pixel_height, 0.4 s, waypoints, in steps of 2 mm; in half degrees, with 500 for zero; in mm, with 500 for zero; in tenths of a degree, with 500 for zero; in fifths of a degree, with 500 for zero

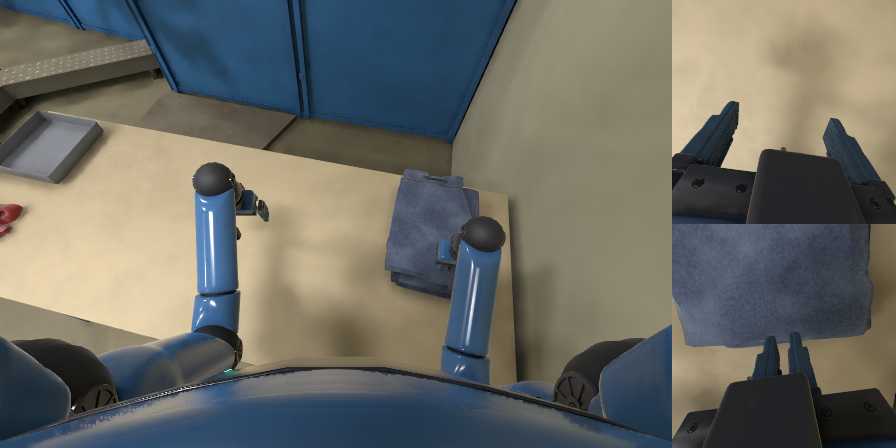R 285 744 305, 3 99 13, 98 0 -18, 14. L -239 701 429, 0 97 24, 100 0 0, 94. Base. Head 0 60. Camera 1685, 0 87 50, 100 0 0

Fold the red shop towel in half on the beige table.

R449233487506484499543 L245214492 B500500500 E499500
